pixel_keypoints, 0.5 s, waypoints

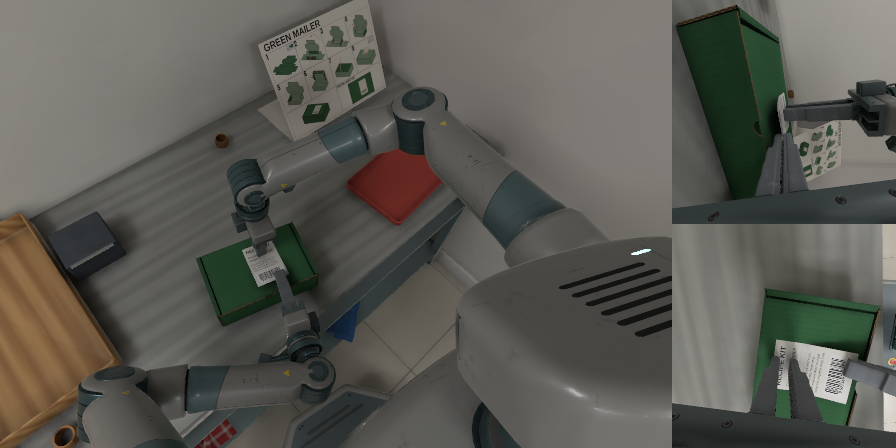R -185 56 976, -9 52 85, 45 78 -43, 14. L -128 122 937, -34 -68 65, -3 -68 -73, 1. Base. Camera 961, 7 -52 -85

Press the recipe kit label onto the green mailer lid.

R419496504420524505427545501 L458645495442575492445587499 B500500500
